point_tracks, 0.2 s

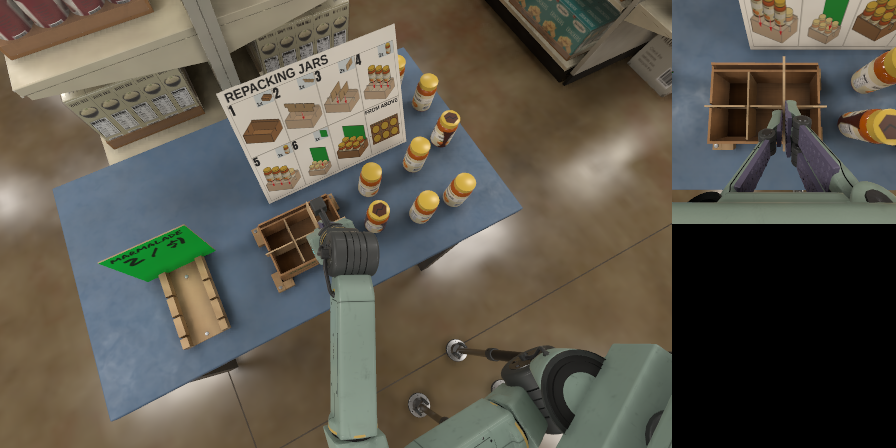R -31 17 739, -22 -11 97, 89 -42 15, 2. Base. Camera 823, 0 -33 -94
0: (332.5, 239.6, 0.622)
1: (316.6, 233.0, 0.737)
2: (325.6, 228.7, 0.740)
base: (0.000, 0.000, 0.000)

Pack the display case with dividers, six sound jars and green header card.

0: (332.2, 237.5, 0.628)
1: (317.1, 232.6, 0.743)
2: (325.2, 228.7, 0.747)
